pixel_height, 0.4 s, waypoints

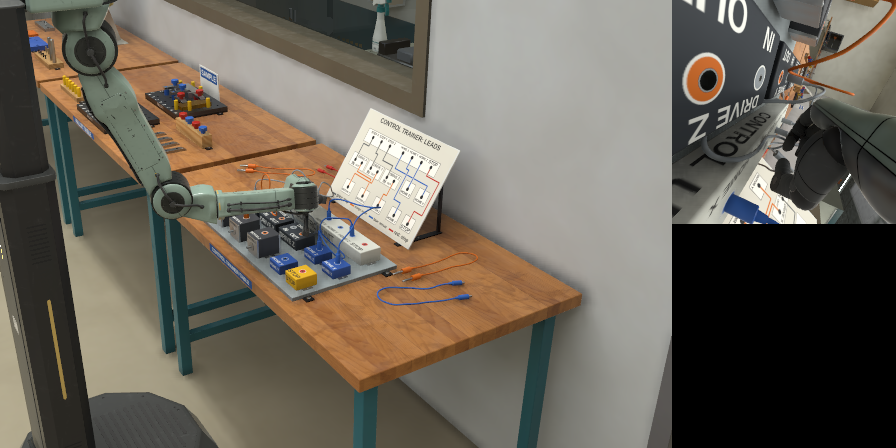R -52 993 2203, 55 37 75, -81 1 59, 5, tips 23 39 128, 24 74 130, 8 52 89, -13 48 80. Base. Camera 1078, 0 44 90, 100 -1 0

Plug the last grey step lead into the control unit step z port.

R315194090500500500499t500501500i500499500m500500501r500500500 B500500500
